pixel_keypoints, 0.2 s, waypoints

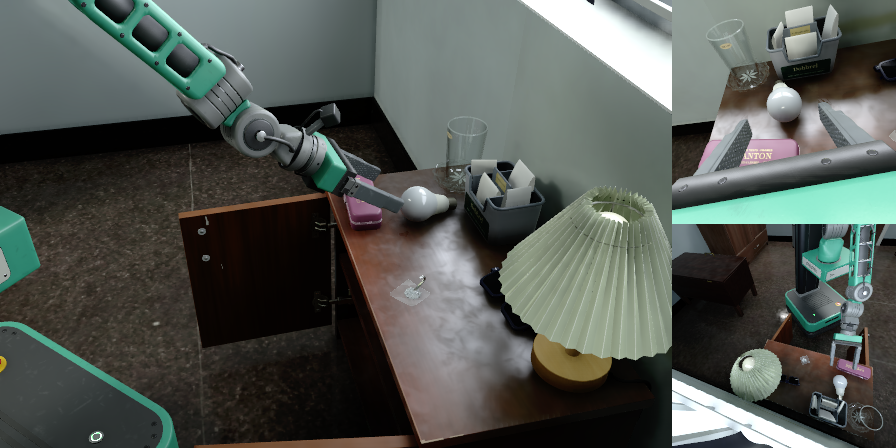R 78 -60 1118, 78 30 55, 32 56 -76, 90. Camera 1110, -1 -80 -59

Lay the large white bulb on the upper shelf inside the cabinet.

R496413507
